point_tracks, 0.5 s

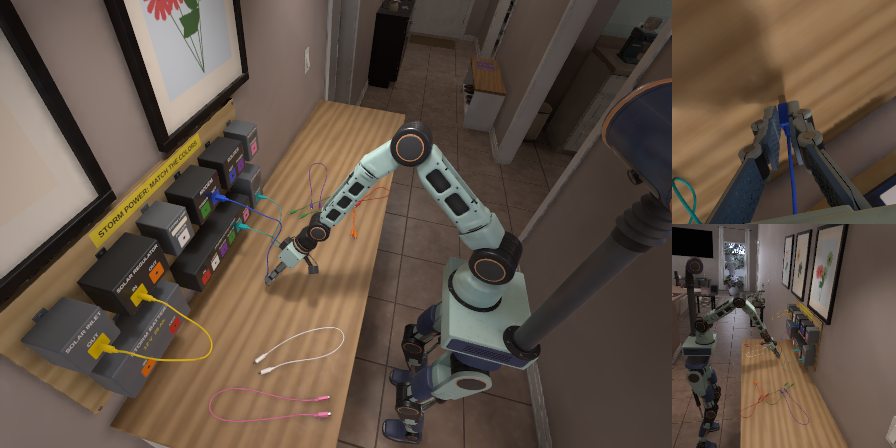R -215 177 1110, -60 61 52, -37 37 -85, 11. Base. Camera 992, 7 -70 -71
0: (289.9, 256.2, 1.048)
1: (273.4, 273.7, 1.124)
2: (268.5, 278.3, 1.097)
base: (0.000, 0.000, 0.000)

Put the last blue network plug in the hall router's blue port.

0: (294.8, 240.5, 1.022)
1: (270.8, 255.1, 1.088)
2: (269.3, 259.4, 1.073)
